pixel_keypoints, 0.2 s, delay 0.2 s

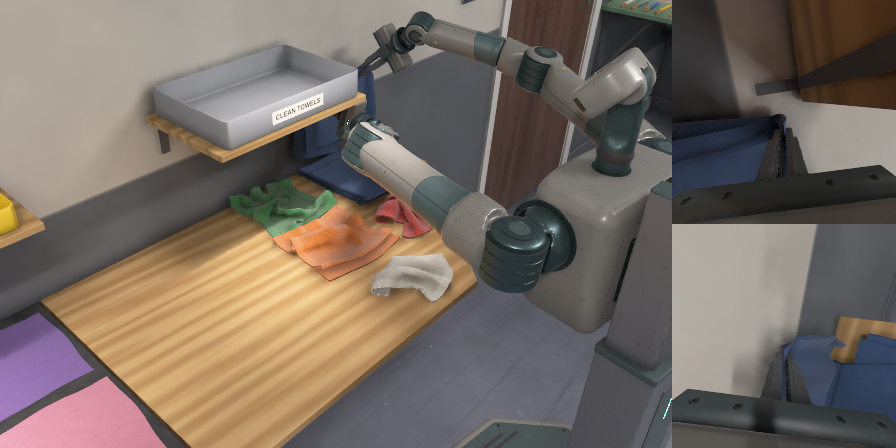R 84 -466 2000, -56 25 79, 48 88 6, 7. L -59 -372 1879, -71 -57 42, 18 -72 -67, 8. Base. Camera 1015, 0 -83 -56

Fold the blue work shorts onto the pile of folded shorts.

R551242500525265500528273500 L509335500479299501478308498 B500500500
